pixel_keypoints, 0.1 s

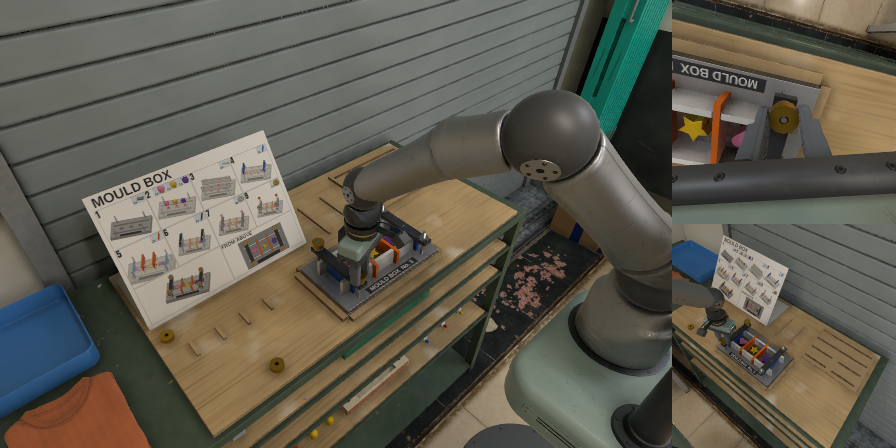R 50 106 963, 0 77 64, -51 55 -66, 27. Camera 807, 0 -77 -64

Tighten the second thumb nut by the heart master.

R524510501530562502513584500
